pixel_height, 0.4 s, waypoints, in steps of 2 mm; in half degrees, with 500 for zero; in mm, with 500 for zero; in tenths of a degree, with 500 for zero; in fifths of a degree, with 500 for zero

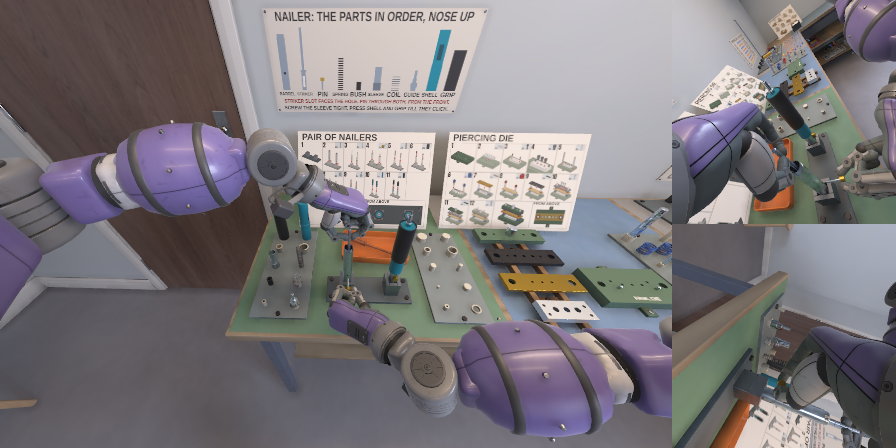R 26 436 265, 3 34 94, -100 0 3, 0, tips 15 36 124, 16 57 125, 7 44 63, -10 42 56. L 29 329 319, 10 100 1, -97 10 -23, 0, tips 17 -37 106, 19 -53 108, 7 -44 65, -10 -41 58. Base. Head 10 42. Camera 1295, 0 67 74, 100 0 0

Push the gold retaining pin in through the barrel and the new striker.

R347290429t501513495i502487495m500500500r500500500 L349244474500500500500t501497498i501503498m500500501r500500500 B500500500
